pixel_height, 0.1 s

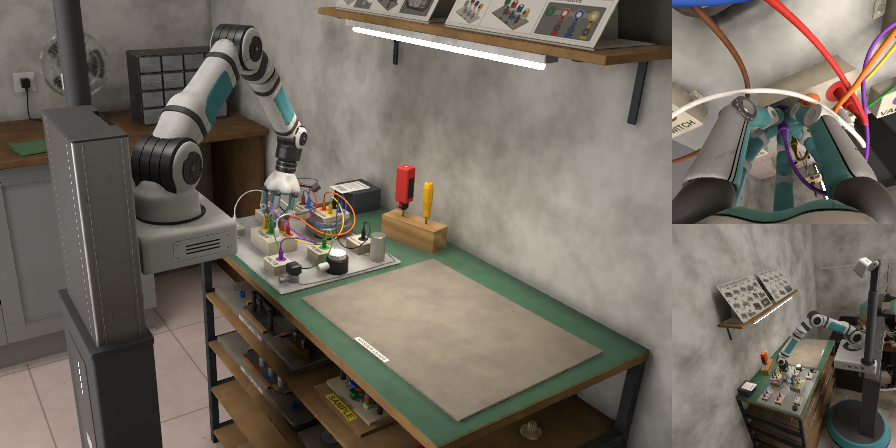R -157 745 1816, -17 97 -18, -68 -25 -69, 4, tips 0 -13 142, 10 -3 145, 5 6 143, -5 7 143, -11 -2 145. Base. Camera 817, 1 38 92, 100 -2 0

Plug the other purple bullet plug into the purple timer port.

R274221069499500501529t500525481i460512457m476469460r523469460l542512457 B500500500
